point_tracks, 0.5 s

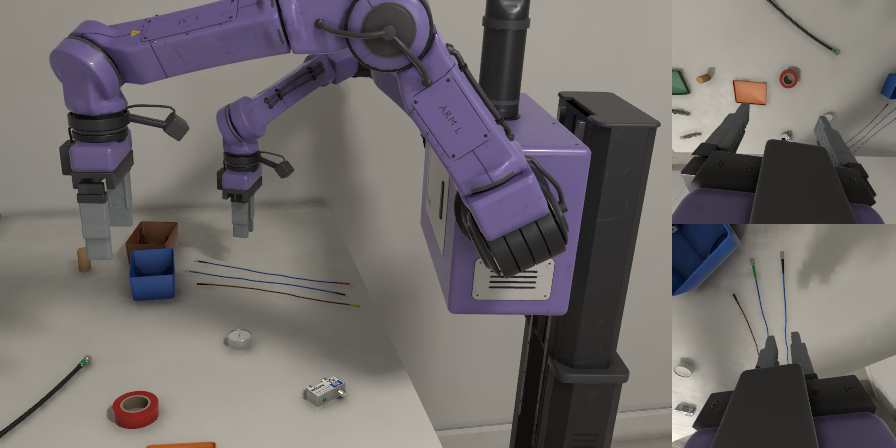R -178 8 1465, -3 92 38, 20 -37 91, 22. L -279 10 944, -2 93 38, -2 -38 93, 94. Base. Camera 652, 2 -93 -38
0: (241.5, 167.4, 1.420)
1: (239.0, 231.0, 1.446)
2: (245.8, 223.0, 1.484)
10: (100.2, 137.4, 0.899)
11: (120.8, 214.5, 0.997)
12: (97.1, 250.3, 0.891)
base: (0.000, 0.000, 0.000)

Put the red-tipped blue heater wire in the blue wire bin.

0: (268.3, 186.1, 1.417)
1: (265.3, 249.6, 1.444)
2: (272.6, 241.2, 1.481)
10: (100.1, 137.6, 0.899)
11: (120.7, 214.7, 0.997)
12: (96.8, 250.5, 0.891)
